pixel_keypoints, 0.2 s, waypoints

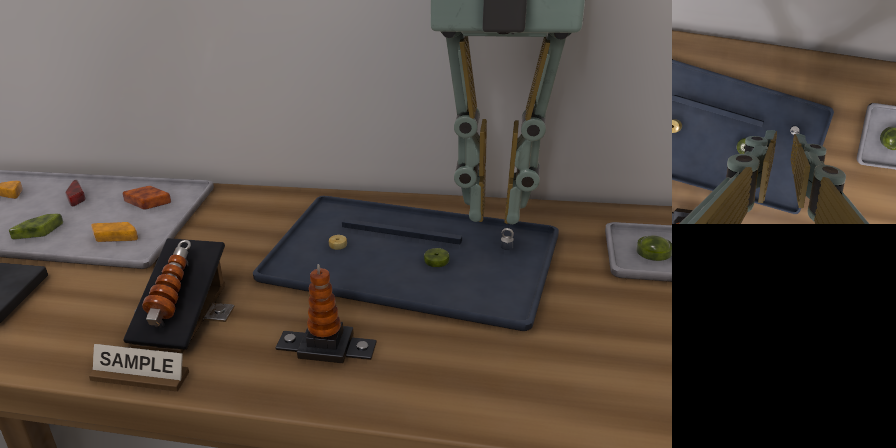R 152 -29 697, 5 87 49, 97 7 -23, 20. Camera 1256, -7 -86 -50

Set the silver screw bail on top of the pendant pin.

R676285516648461517691464517
